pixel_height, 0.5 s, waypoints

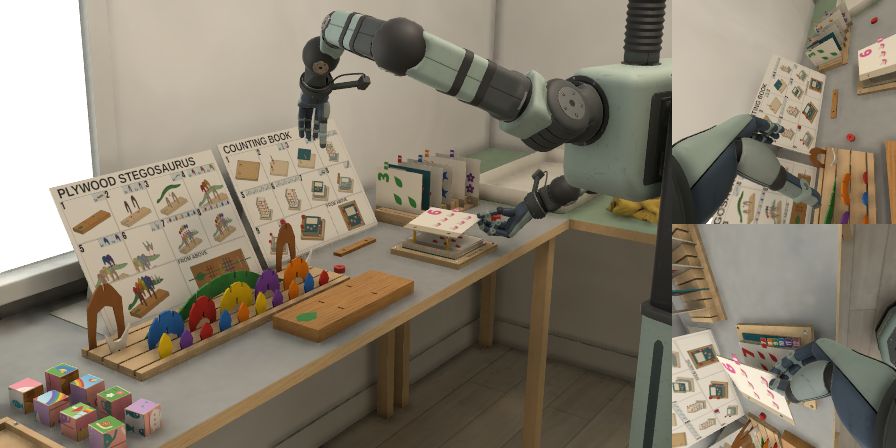R 341 610 2016, -99 -7 13, -4 98 17, 0, tips 12 33 104, 20 44 105, 5 43 105, -8 36 47. L -37 368 1777, 0 100 -1, 22 -1 -98, 81, tips 13 10 103, 18 -89 104, 3 -89 105, -11 -90 102. Base. Camera 694, 0 30 96, 100 0 0

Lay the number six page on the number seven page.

R480224068502500499500t501514495i499495498m500493496r500500500 L317138325501501500500 B500500500
